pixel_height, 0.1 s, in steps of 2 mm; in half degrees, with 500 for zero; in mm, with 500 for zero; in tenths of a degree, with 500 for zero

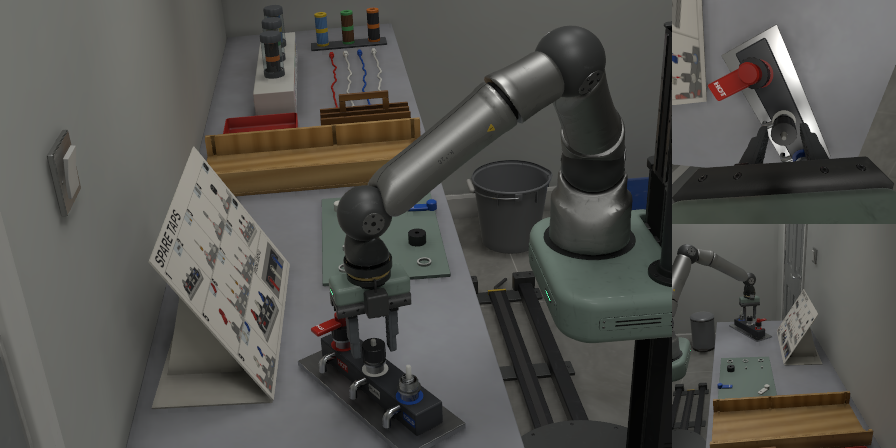R -7 814 1158, 0 100 0, 97 0 24, 45. Base. Camera 1710, -4 46 89, 100 8 0

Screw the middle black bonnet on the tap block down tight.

R372344448500452500500 B500500500
